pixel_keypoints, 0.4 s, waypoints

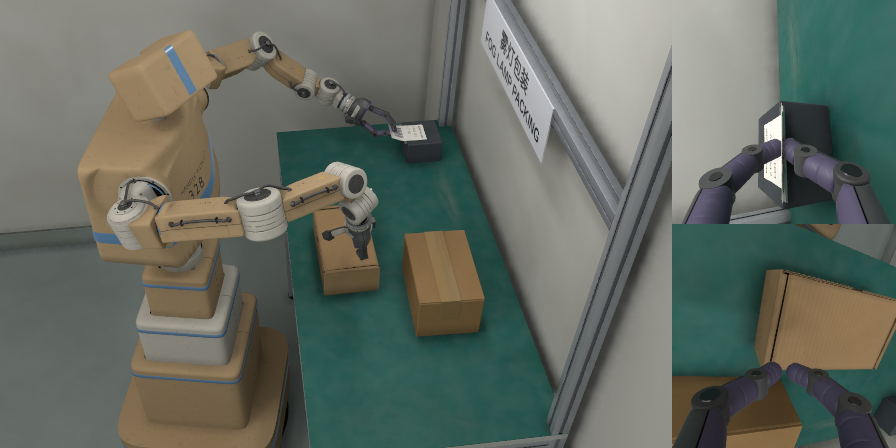R 55 58 1904, 2 44 90, -29 -86 43, 3, tips 0 -10 146, 0 10 147. L 173 -290 2398, 85 53 -5, -40 70 60, 0, tips 0 5 145, 0 -7 146. Base. Camera 2340, -1 -72 -69

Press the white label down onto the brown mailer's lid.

R521502501523542500520525501t500500500i500500500 L512329481544362481547355481t500492496i500514493 B500500500
